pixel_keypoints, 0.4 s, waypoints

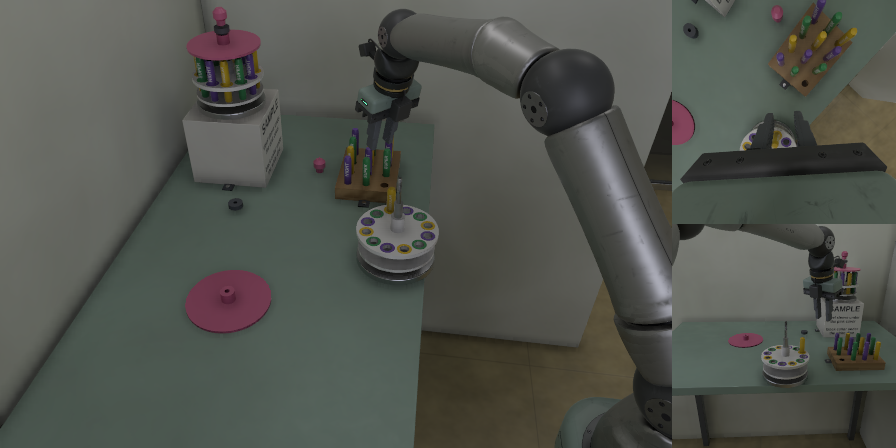R 84 -161 1128, -10 66 75, 82 -37 44, 28. Base. Camera 767, -2 -78 -62

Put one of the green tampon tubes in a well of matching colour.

R541313584521386581540376579 B500500500
